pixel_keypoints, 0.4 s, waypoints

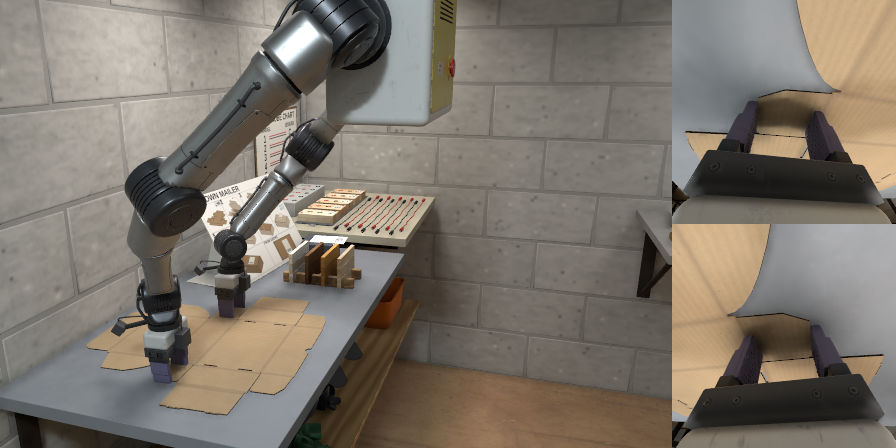R -275 223 1533, -1 97 23, 25 -22 94, 61. L -352 307 1234, 3 95 31, 24 -31 92, 60. Base. Camera 639, -1 -96 -27

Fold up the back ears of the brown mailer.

R392562490386635492399621486 L316639494333702492313729498 B500500500
